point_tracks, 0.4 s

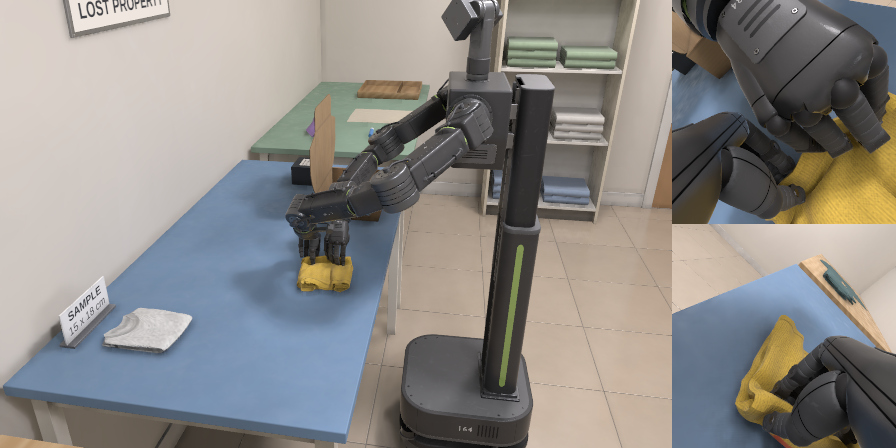R 15 107 1652, -1 95 32, -18 31 -93, 6, tips 11 25 105, 18 43 106, 4 44 105, -10 40 103, -23 40 92. L -64 102 1666, -1 94 33, -18 32 -93, 3, tips 13 -27 105, 19 -43 106, 3 -43 106, -11 -39 103, -23 -40 92. Base. Camera 821, -1 -91 -42
0: (340.9, 220.5, 1.615)
1: (341.1, 258.7, 1.665)
2: (339.5, 262.1, 1.640)
3: (0.011, 0.025, 0.105)
4: (0.018, 0.043, 0.106)
5: (0.004, 0.044, 0.105)
6: (-0.010, 0.040, 0.103)
7: (-0.023, 0.040, 0.092)
10: (312.7, 219.0, 1.627)
11: (312.0, 260.0, 1.656)
12: (313.7, 256.9, 1.677)
13: (0.013, -0.027, 0.105)
14: (0.019, -0.043, 0.106)
15: (0.003, -0.043, 0.106)
16: (-0.011, -0.039, 0.103)
17: (-0.023, -0.040, 0.092)
base: (0.000, 0.000, 0.000)

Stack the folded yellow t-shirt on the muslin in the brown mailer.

0: (340.6, 212.0, 1.603)
1: (341.0, 250.7, 1.653)
2: (339.7, 253.4, 1.634)
3: (0.014, 0.041, 0.100)
4: (0.017, 0.035, 0.103)
5: (0.004, 0.040, 0.104)
6: (-0.010, 0.039, 0.102)
7: (-0.023, 0.041, 0.092)
10: (312.2, 210.5, 1.614)
11: (311.8, 251.4, 1.647)
12: (313.3, 248.7, 1.666)
13: (0.014, -0.042, 0.100)
14: (0.017, -0.034, 0.102)
15: (0.004, -0.038, 0.103)
16: (-0.010, -0.038, 0.103)
